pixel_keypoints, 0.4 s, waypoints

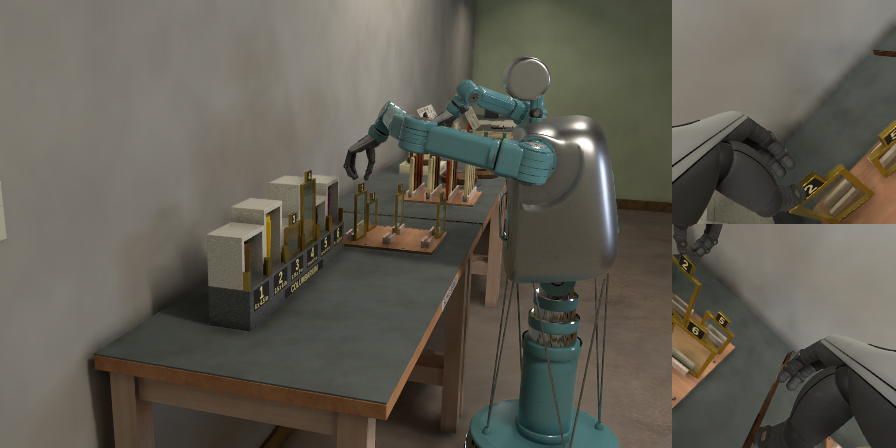R 340 -257 2439, -1 97 25, -94 -9 33, 56, tips 14 11 124, 21 82 126, 4 82 126. L 79 -154 2245, -1 97 24, 92 10 -39, 20, tips 15 -29 124, 21 -64 125, 4 -65 125. Base. Camera 612, 1 -97 -25

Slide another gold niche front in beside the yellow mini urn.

R598335500609388499585387501t500500500i500500500m500501500 L524387504531443504517442506t500500500i500500500m500500500 B500500500
